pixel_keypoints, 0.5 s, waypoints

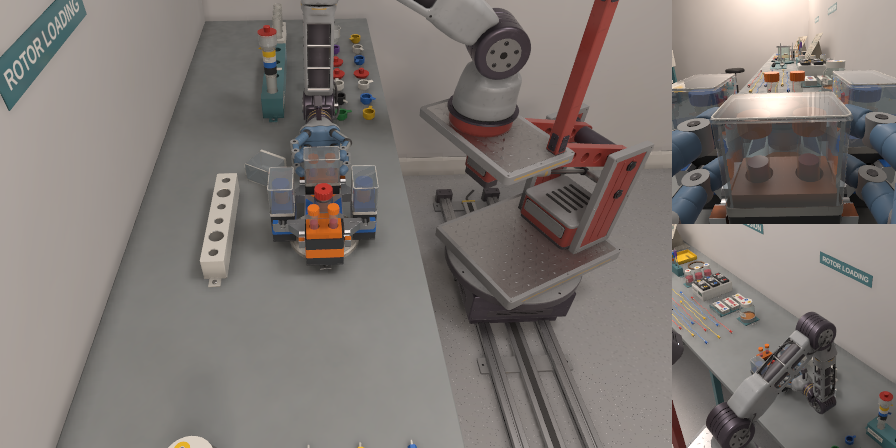R -31 -128 1103, 5 66 -75, -100 4 -3, 67, tips 19 -42 146, 18 41 146, -18 41 146, -18 -42 146. Base. Camera 785, 0 -73 -68

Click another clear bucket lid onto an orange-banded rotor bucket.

R483361497502405497467408498t500539488i500444475m500443475r500558475 B500500500
